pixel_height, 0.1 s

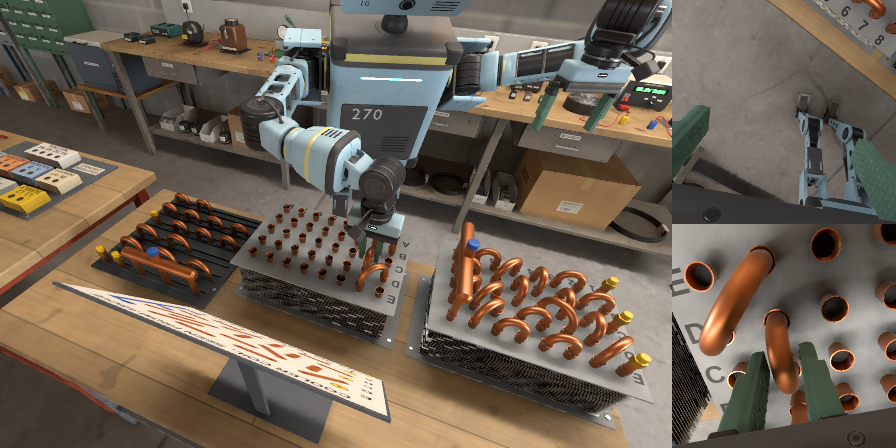R 102 528 477, 0 100 0, -94 0 34, 24. L 508 265 637, 0 100 0, -100 0 -4, 110. Base. Camera 705, 3 67 74, 100 -5 0

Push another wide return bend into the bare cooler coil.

R369245204500500500512 L563123440 B500500500
